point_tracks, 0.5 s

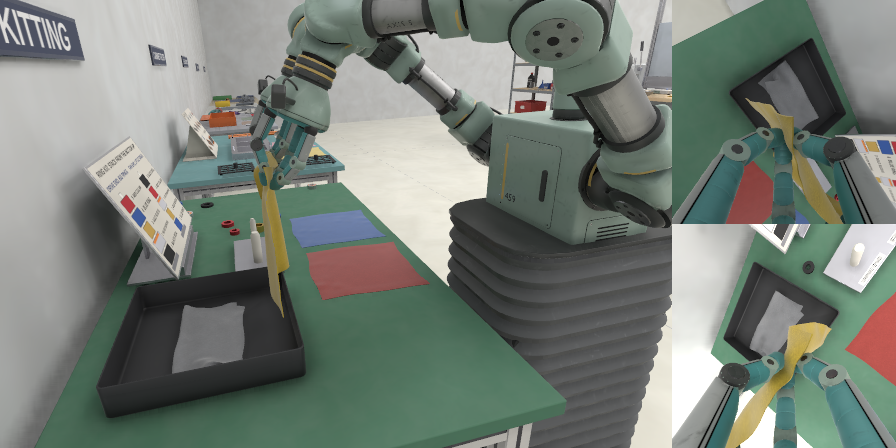R -131 -126 766, -39 89 24, 89 30 33, 0, tips 0 -7 148, 5 6 148, -7 6 149. L -94 -69 617, -39 89 23, -89 -30 -34, 0, tips 0 9 147, 6 -3 147, -5 -4 147. Base. Camera 481, -5 -93 -37
0: (288.6, 94.9, 0.737)
1: (260.4, 154.4, 0.763)
2: (270.5, 158.2, 0.769)
3: (0.000, -0.007, 0.148)
4: (0.005, 0.006, 0.148)
5: (-0.007, 0.006, 0.149)
10: (302.0, 101.5, 0.589)
11: (266.6, 175.3, 0.613)
12: (279.0, 179.7, 0.620)
13: (0.000, 0.009, 0.147)
14: (0.006, -0.003, 0.147)
15: (-0.005, -0.004, 0.147)
base: (0.000, 0.000, 0.000)

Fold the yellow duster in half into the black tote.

0: (274.3, 102.7, 0.733)
1: (239.2, 159.2, 0.753)
2: (259.2, 167.3, 0.766)
3: (0.000, 0.014, 0.135)
4: (-0.016, -0.010, 0.131)
5: (0.018, -0.010, 0.130)
10: (283.5, 111.4, 0.584)
11: (241.2, 182.3, 0.605)
12: (264.0, 190.8, 0.618)
13: (0.000, -0.009, 0.137)
14: (-0.017, 0.010, 0.131)
15: (0.017, 0.010, 0.131)
